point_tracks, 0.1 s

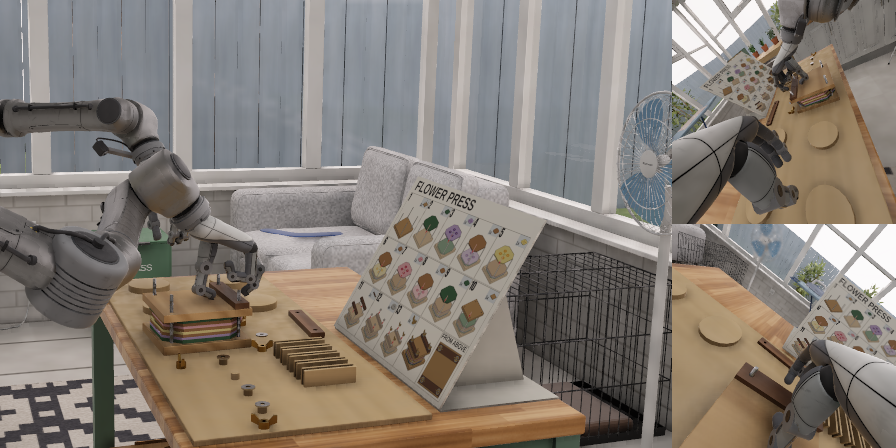R -175 118 1740, 1 98 21, 92 -9 37, 28, tips 14 18 121, 17 77 124, 7 48 76, -11 43 69. L -323 21 1998, -3 98 18, -78 -14 62, 34, tips 14 -26 134, 25 -75 135, 6 -76 135, -11 -76 131. Base. Camera 526, 3 -98 -19
0: (227.1, 223.5, 1.715)
1: (215.0, 296.3, 1.731)
2: (243.1, 293.0, 1.749)
3: (0.014, 0.018, 0.121)
4: (0.017, 0.077, 0.124)
5: (0.007, 0.048, 0.076)
6: (-0.011, 0.043, 0.069)
10: (164.3, 171.2, 1.976)
11: (155.1, 232.0, 2.015)
12: (174.3, 236.0, 1.982)
13: (0.014, -0.026, 0.134)
14: (0.025, -0.075, 0.135)
15: (0.006, -0.076, 0.135)
16: (-0.011, -0.076, 0.131)
base: (0.000, 0.000, 0.000)

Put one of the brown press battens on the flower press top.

0: (226.9, 223.8, 1.715)
1: (214.5, 296.6, 1.731)
2: (243.4, 293.3, 1.749)
3: (0.014, 0.017, 0.122)
4: (0.017, 0.077, 0.123)
5: (0.007, 0.047, 0.080)
6: (-0.011, 0.043, 0.071)
10: (164.4, 171.2, 1.976)
11: (155.1, 232.0, 2.015)
12: (174.4, 236.1, 1.982)
13: (0.015, -0.026, 0.134)
14: (0.025, -0.076, 0.135)
15: (0.006, -0.076, 0.136)
